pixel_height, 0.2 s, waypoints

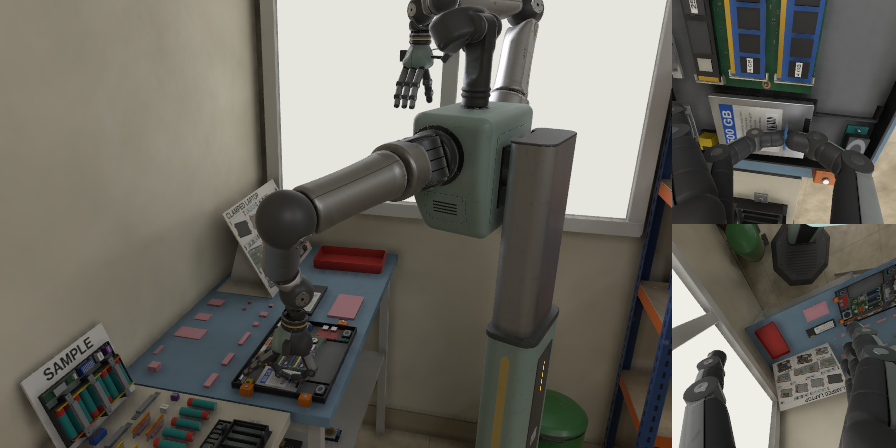R 227 187 1558, 0 100 0, -58 0 -81, 126, tips 0 -75 145, 23 74 147, 0 74 147, -23 74 147. L -106 774 1086, -9 100 2, 96 9 -26, 0, tips 0 10 128, 23 -101 131, 0 -6 130, -23 -101 131. Base. Camera 790, 0 34 94, 100 0 0

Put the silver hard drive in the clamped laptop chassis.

R416099603500500500500 L289379015500500500500t500501500i500500501m500499500r500500501 B500500500
